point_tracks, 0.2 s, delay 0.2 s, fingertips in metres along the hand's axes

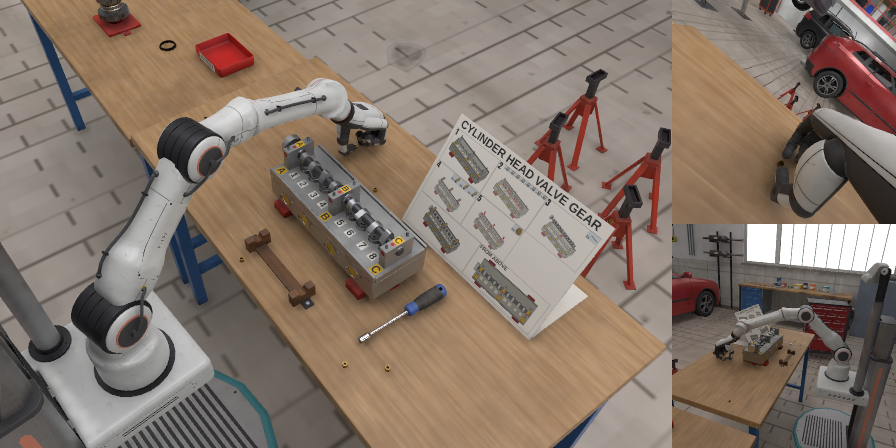R 58 -207 1729, 0 65 76, 73 -52 45, 6, tips 24 47 155, 25 86 157, 9 62 105, -14 57 94, -30 56 85. Base. Camera 1178, 0 -65 -76
0: (357.4, 113.4, 1.638)
1: (352.8, 149.8, 1.723)
2: (359.6, 145.4, 1.735)
3 thumb: (0.024, 0.047, 0.155)
4 index: (0.025, 0.086, 0.157)
5 middle: (0.009, 0.062, 0.105)
6 ring: (-0.014, 0.057, 0.094)
7 little: (-0.030, 0.056, 0.085)
base: (0.000, 0.000, 0.000)

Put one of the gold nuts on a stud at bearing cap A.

0: (356.7, 115.2, 1.645)
1: (352.2, 151.6, 1.730)
2: (359.0, 147.2, 1.742)
3 thumb: (0.025, 0.047, 0.155)
4 index: (0.025, 0.086, 0.156)
7 little: (-0.030, 0.055, 0.085)
